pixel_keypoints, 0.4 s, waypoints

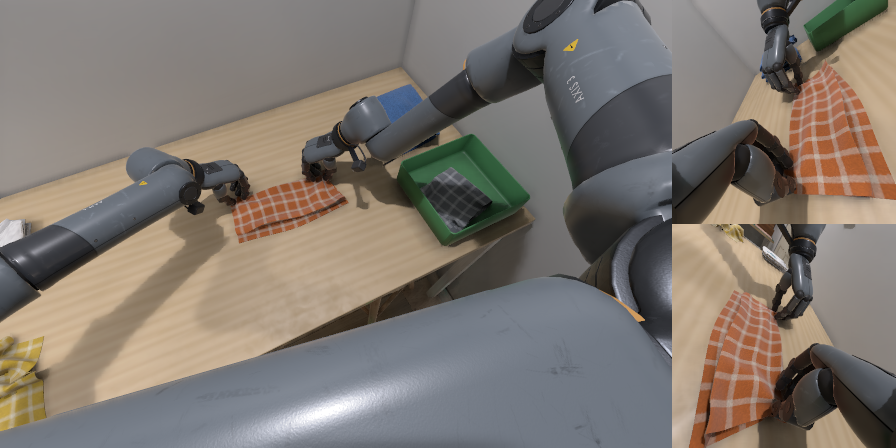R -41 -124 789, 1 44 90, -99 -13 8, 11, tips 17 33 124, 25 65 125, 6 57 124, -14 58 121. L -246 -66 759, 1 47 88, -65 67 -35, 10, tips 16 -34 124, 25 -62 126, 6 -59 124, -14 -59 121. Base. Camera 662, 0 -46 -89

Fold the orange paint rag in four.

R481382506488429505480427504t500510500i500498499m500492500r500492500 L384415506397465507403457502t501493500i500503499m500508500r500508500 B500500500
